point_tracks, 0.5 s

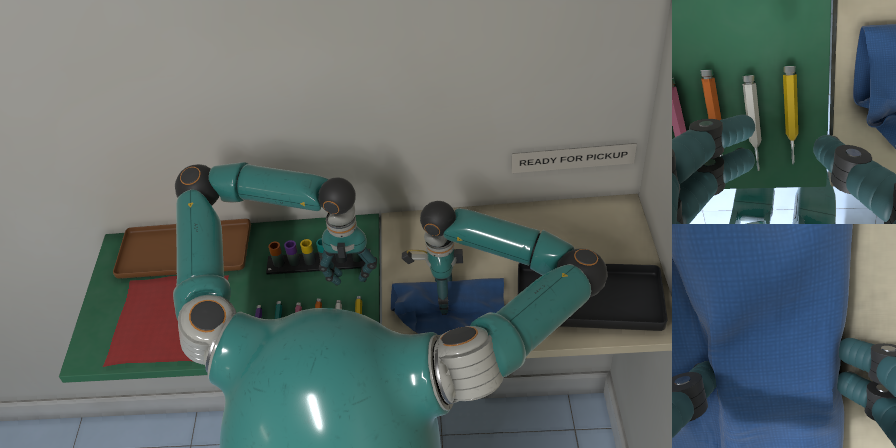R 240 151 1818, 14 69 71, 8 -72 69, 71, tips 0 -48 145, 12 40 146, -12 40 146. L 29 110 1745, 12 70 70, 98 2 -18, 36, tips 0 27 146, 12 -26 147, -12 -26 147. Base. Camera 1428, -14 -70 -70
0: (439.9, 255.0, 1.734)
1: (443.1, 306.9, 1.787)
2: (442.4, 275.1, 1.850)
3: (0.000, -0.048, 0.145)
4: (0.012, 0.040, 0.146)
5: (-0.012, 0.040, 0.146)
10: (342.6, 235.7, 1.660)
11: (361.7, 274.8, 1.740)
12: (335.8, 274.1, 1.750)
13: (0.000, 0.027, 0.146)
14: (0.012, -0.026, 0.147)
15: (-0.012, -0.026, 0.147)
base: (0.000, 0.000, 0.000)

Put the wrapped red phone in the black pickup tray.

0: (439.3, 242.5, 1.708)
1: (442.5, 291.4, 1.769)
2: (442.1, 267.7, 1.816)
3: (0.000, -0.017, 0.140)
4: (0.012, 0.017, 0.142)
5: (-0.012, 0.017, 0.142)
10: (342.7, 235.6, 1.661)
11: (361.9, 274.7, 1.740)
12: (335.8, 274.0, 1.750)
13: (0.000, 0.028, 0.145)
14: (0.012, -0.027, 0.147)
15: (-0.012, -0.027, 0.147)
